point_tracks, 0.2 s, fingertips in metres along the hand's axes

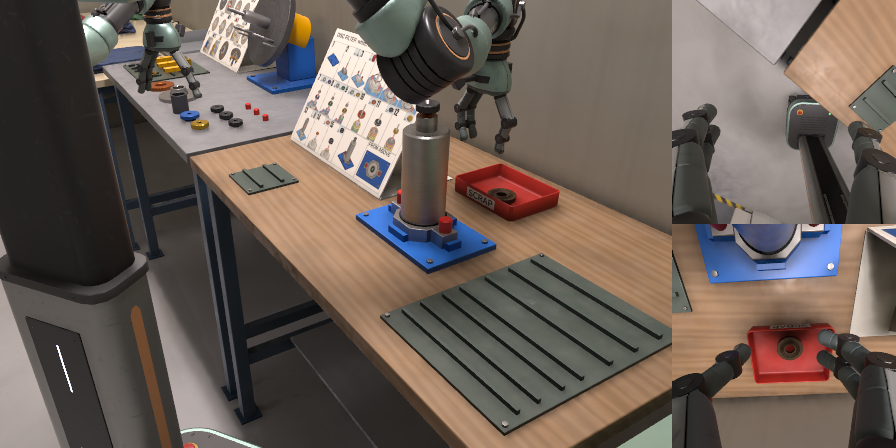R 273 -159 1106, 3 88 48, -49 -40 77, 66, tips 0 -42 145, 12 41 147, -12 41 146. L -379 -309 1365, 3 88 48, 91 17 -38, 126, tips 0 75 145, 12 -74 147, -12 -74 147. Base. Camera 550, -3 -88 -48
0: (488.8, 72.1, 1.049)
1: (499.0, 143.9, 1.073)
2: (467.3, 130.3, 1.140)
3 thumb: (0.000, -0.042, 0.145)
4 index: (0.012, 0.041, 0.147)
5 middle: (-0.012, 0.041, 0.146)
10: (159.9, 33.6, 1.308)
11: (195.1, 90.6, 1.338)
12: (143.6, 85.0, 1.393)
13 thumb: (0.000, 0.075, 0.145)
14 index: (0.012, -0.074, 0.147)
15 middle: (-0.012, -0.074, 0.147)
base: (0.000, 0.000, 0.000)

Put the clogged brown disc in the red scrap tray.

done
